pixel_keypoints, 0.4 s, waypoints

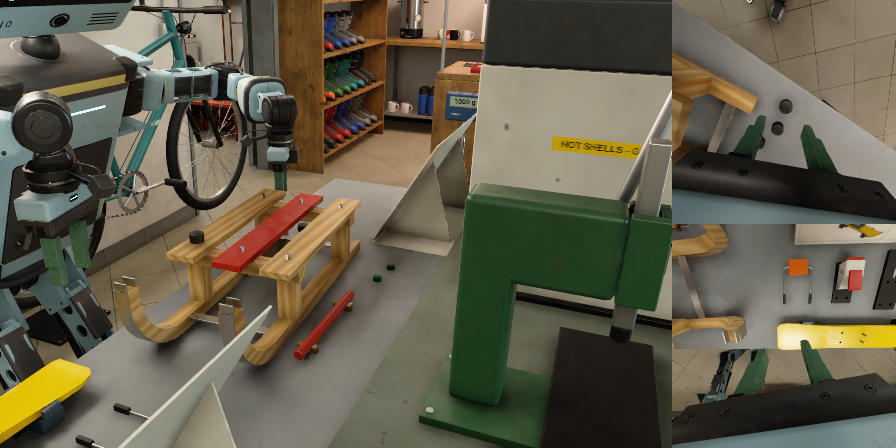R -373 62 859, 0 92 38, -19 38 -91, 46. L -140 -85 1563, -1 93 37, 6 -37 93, 50. Base. Camera 1436, 1 -93 -38

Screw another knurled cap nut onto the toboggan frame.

R221444500 L444433524448491523444506524 B500500500
